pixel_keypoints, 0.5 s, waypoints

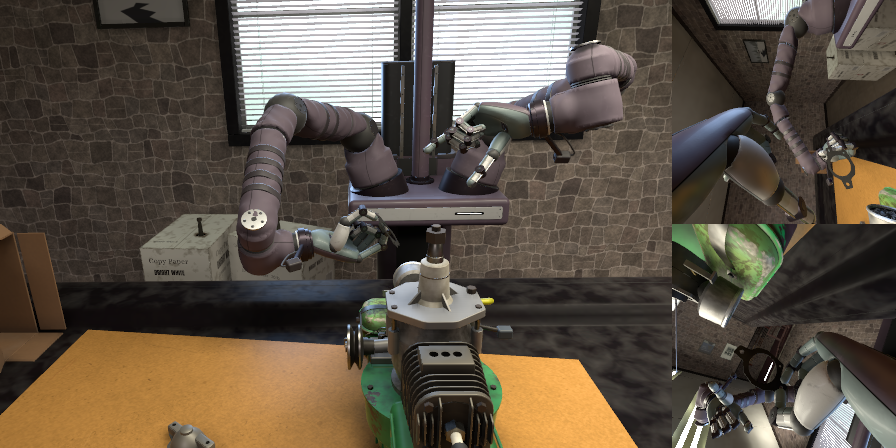R 90 -14 964, 76 -63 -19, 63 60 49, 1, tips 17 29 122, 17 53 123, 7 36 68, -9 36 59, -23 34 53. L 206 -108 899, -78 62 -5, 49 56 -67, 72, tips 15 19 139, 15 -103 141, 7 -35 80, -9 -32 70, -22 -32 63. Camera 1316, -3 -95 -32

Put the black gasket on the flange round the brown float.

R530527503563454487569459484t499502499i501496498m500500500r500499500l500500500 L656396498607456500586418504t500501500i500500500m500500500r500500500l500500500
